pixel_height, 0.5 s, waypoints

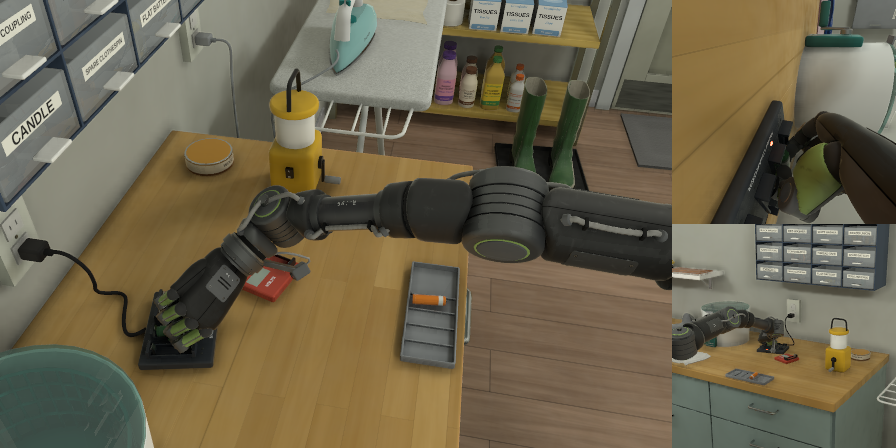R -214 679 567, -74 67 11, -19 -5 -98, 4, tips 18 37 97, 21 65 97, 6 50 70, -12 46 63, -26 44 57. Camera 704, 1 65 76, 100 -1 0

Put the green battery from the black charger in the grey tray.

R174327026529501502496t502509494i502490495m500500498r500500498l500500498
